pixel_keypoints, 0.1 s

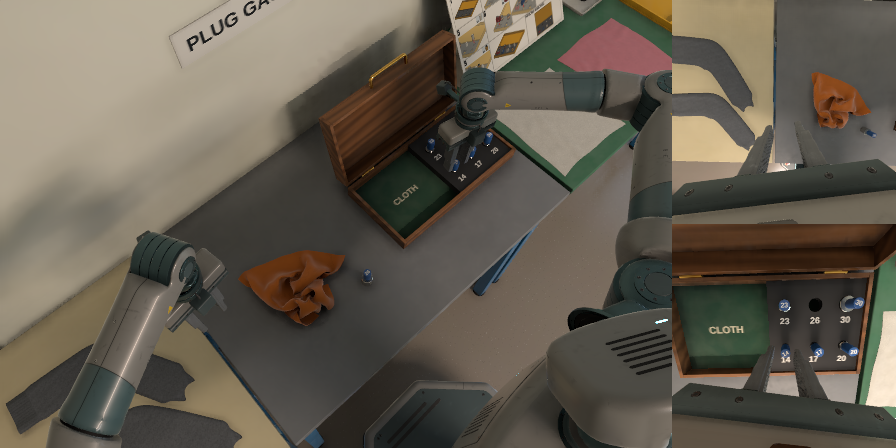R 295 -155 1292, 3 45 89, 86 -47 20, 35. L -232 167 968, 4 44 90, 63 -71 32, 40. Base. Camera 1176, -3 -44 -90

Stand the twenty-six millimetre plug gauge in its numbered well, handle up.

R619369466600423468621404469 L356602500385615500363652500 B500500500
